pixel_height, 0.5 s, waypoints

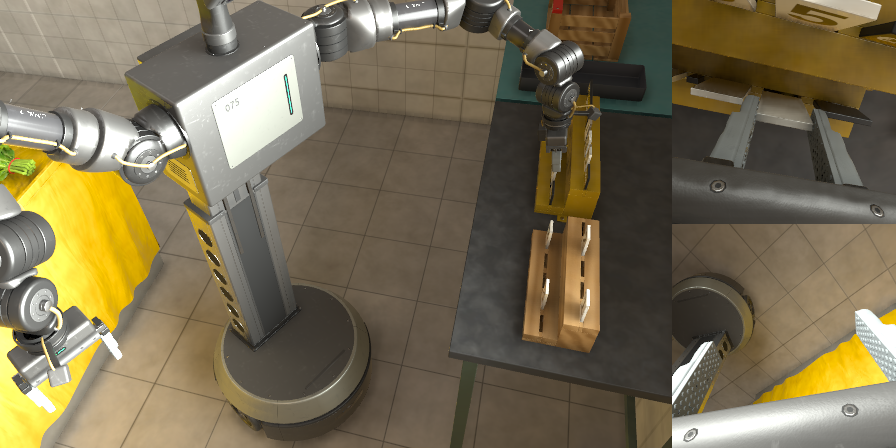R -471 808 443, 0 100 0, -69 0 -73, 110. L 484 1048 1135, 17 98 -5, -28 0 -96, 41. Base. Camera 1154, -6 74 67, 100 8 0

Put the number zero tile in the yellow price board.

R081375346 L555164094499500500490 B500500500
